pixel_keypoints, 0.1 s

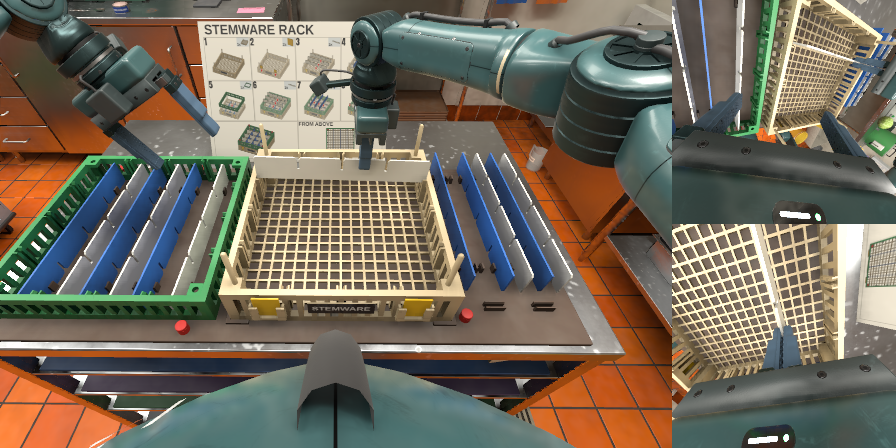R 53 -116 611, -3 67 75, 1 -75 67, 2. L -230 -119 491, 50 58 64, 86 -33 -38, 110. Base. Head 0 48. Camera 504, 0 -67 -74

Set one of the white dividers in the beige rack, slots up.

R531323514527416515526408509 L269275500 B500500500 E500500
